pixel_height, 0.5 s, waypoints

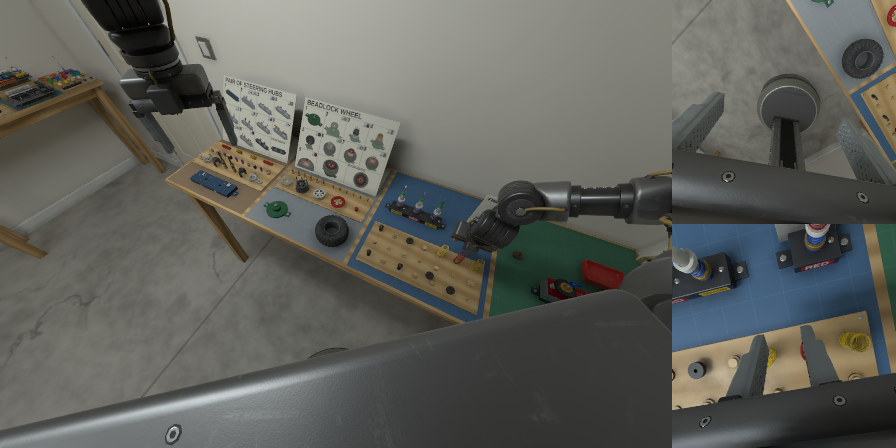R 413 623 376, 20 90 38, 88 0 -47, 32. L -264 263 384, 0 100 0, 98 0 20, 110. Base. Camera 722, 0 82 58, 100 0 0

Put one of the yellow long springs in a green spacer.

R487257092500500500500 L199141460 B500500500
